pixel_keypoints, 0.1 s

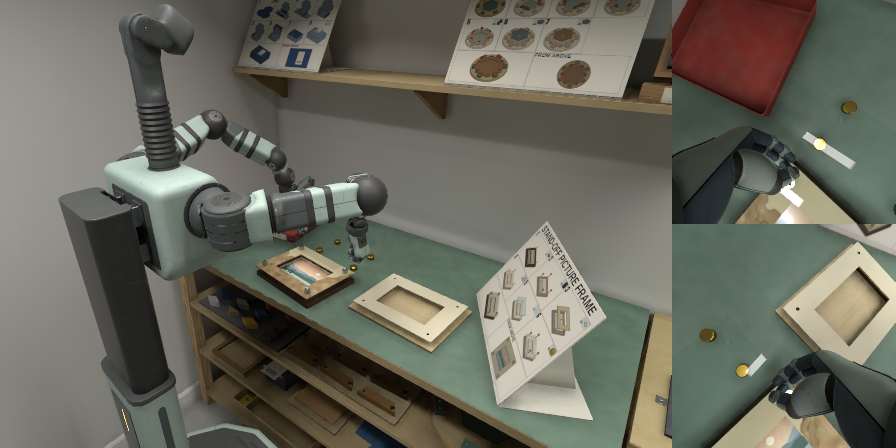R 49 94 1328, -43 38 82, 54 84 -10, 3, tips 13 35 103, 20 53 104, 7 49 106, -8 35 47. L -110 20 1479, 54 83 -11, 43 -39 -81, 2, tips 13 -35 103, 19 -52 105, 6 -48 106, -8 -36 47. Base. Camera 1617, -1 -90 -43

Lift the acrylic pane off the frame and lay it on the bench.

R540516522520533520523538521t502515493i499493498m497487493r500501500 L458460517476500521475503515t502485493i499507498m498513493r500500500 B500500500
